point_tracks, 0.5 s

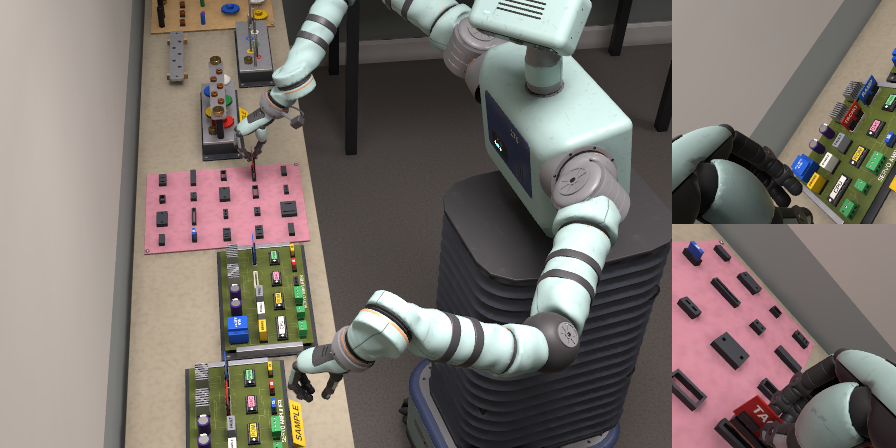R -181 -149 2104, 0 74 67, -99 8 -9, 0, tips 13 35 104, 19 46 105, 5 46 105. L -27 245 1423, 0 74 67, 99 9 -10, 10, tips 13 -28 105, 18 -51 105, 4 -51 106. Base. Camera 2160, 0 -74 -67
0: (248.0, 108.2, 2.024)
1: (255.9, 153.5, 2.105)
2: (246.6, 154.2, 2.103)
3: (0.013, 0.035, 0.104)
4: (0.019, 0.046, 0.105)
5: (0.005, 0.046, 0.105)
10: (315.8, 336.3, 1.343)
11: (327.0, 391.9, 1.422)
12: (306.6, 389.6, 1.425)
13: (0.013, -0.028, 0.105)
14: (0.018, -0.051, 0.105)
15: (0.004, -0.051, 0.106)
base: (0.000, 0.000, 0.000)

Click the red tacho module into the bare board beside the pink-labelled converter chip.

0: (251.6, 86.9, 1.938)
1: (259.4, 135.1, 2.019)
2: (249.7, 135.7, 2.017)
3: (0.015, 0.048, 0.099)
4: (0.019, 0.040, 0.102)
5: (0.005, 0.040, 0.102)
10: (316.2, 336.0, 1.343)
11: (327.3, 391.6, 1.422)
12: (307.0, 389.3, 1.425)
14: (0.018, -0.051, 0.106)
